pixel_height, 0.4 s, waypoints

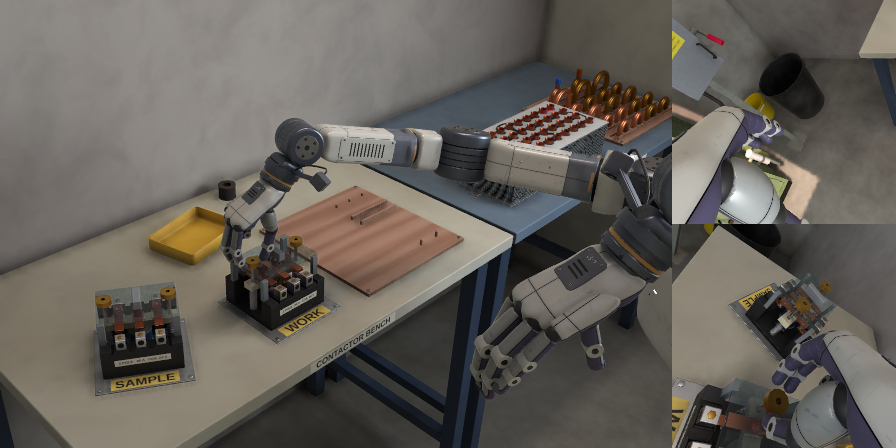R -124 789 1193, 1 100 0, -84 0 -54, 28, tips 15 25 124, 23 68 125, 6 69 126, -10 40 66, -21 39 59. L 212 514 602, 0 100 0, 99 0 17, 96, tips 15 12 123, 21 -106 124, 4 -106 125, -13 -107 122, -28 -104 102. Base. Camera 904, 2 51 86, 100 -3 0

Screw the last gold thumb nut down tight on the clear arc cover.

R252258113500496500501t500499500i500500500m500500500l500500501 L538364390 B500500500
